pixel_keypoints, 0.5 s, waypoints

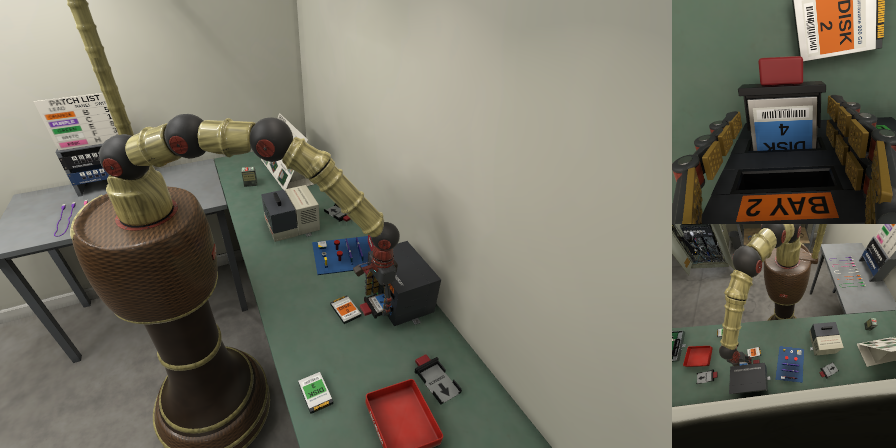R 142 256 1237, 0 80 61, -37 -56 74, 88. Base. Camera 1036, -2 -80 -60

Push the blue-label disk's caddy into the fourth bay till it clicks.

R527577477534627491521605469 B500500500
